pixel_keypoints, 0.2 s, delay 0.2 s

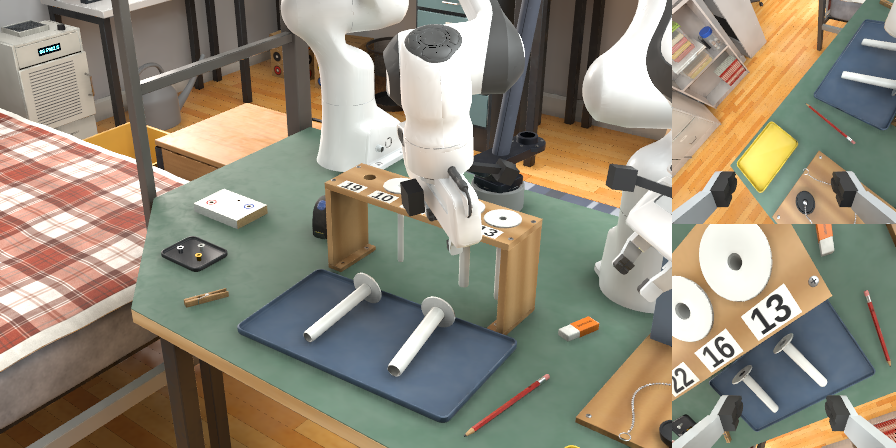R 149 5 1216, 11 80 59, 26 55 -80, 70. L 336 57 976, -66 73 20, 2 -25 97, 80. Camera 1467, -3 -88 -47

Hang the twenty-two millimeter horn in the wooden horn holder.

R586460511569539508622568528 L868457500785555500813596500
